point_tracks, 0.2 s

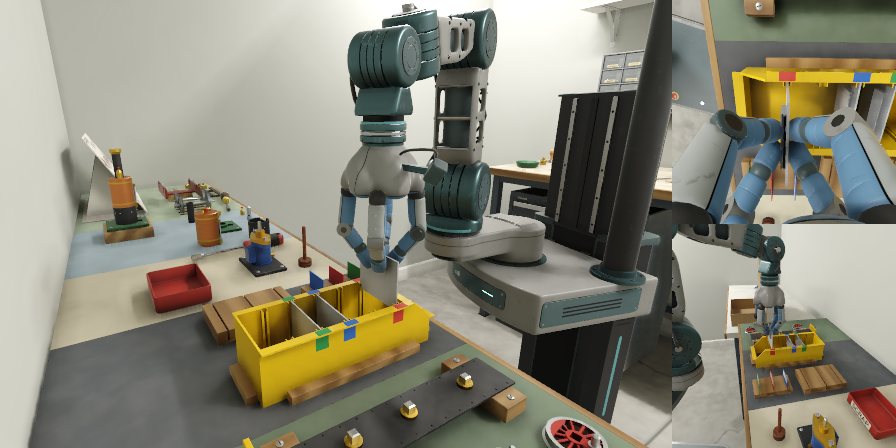R 63 47 543, 1 96 29, -97 -5 22, 10, tips 0 -14 157, 16 0 156, 0 15 157, -15 0 157. Base. Camera 1188, -1 -96 -28
0: (381.1, 172.4, 0.508)
1: (389.9, 256.8, 0.539)
2: (368.8, 255.3, 0.546)
3: (0.000, -0.014, 0.157)
4: (0.016, 0.000, 0.156)
5: (0.000, 0.015, 0.157)
6: (-0.015, 0.000, 0.157)
base: (0.000, 0.000, 0.000)

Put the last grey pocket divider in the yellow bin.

0: (380.8, 186.1, 0.513)
1: (385.9, 268.7, 0.545)
2: (372.1, 267.6, 0.550)
3: (0.000, -0.005, 0.153)
4: (0.003, 0.000, 0.150)
5: (0.000, 0.000, 0.150)
6: (-0.002, 0.000, 0.150)
